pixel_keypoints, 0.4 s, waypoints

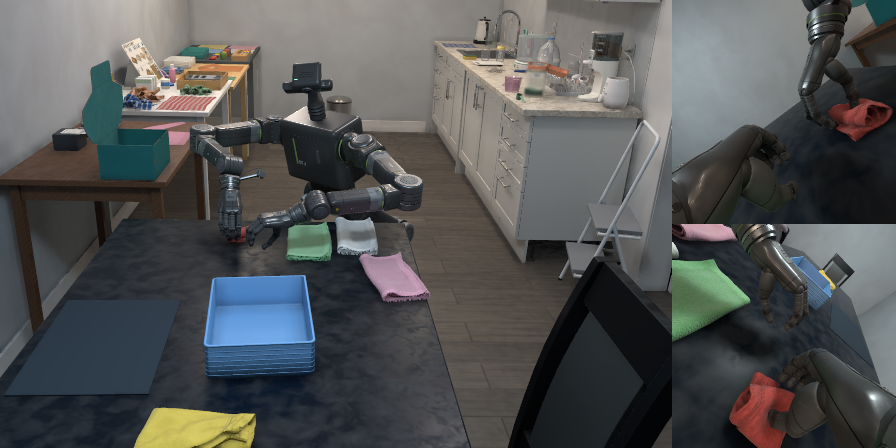R -325 26 2182, -2 93 36, 13 36 -92, 40, tips 15 18 125, 21 73 125, 4 73 126, -13 74 122, -27 76 109. L -241 59 2068, -47 84 27, 87 40 28, 30, tips 15 -24 124, 21 -69 125, 4 -69 125, -12 -69 122, -28 -71 109. Base. Camera 1632, 2 -93 -37

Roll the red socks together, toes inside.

R399447501400497495400504499t500501500i500501500m500501500r500501500l500502500 L439478500430532501414521499t500501500l500500500 B500500500
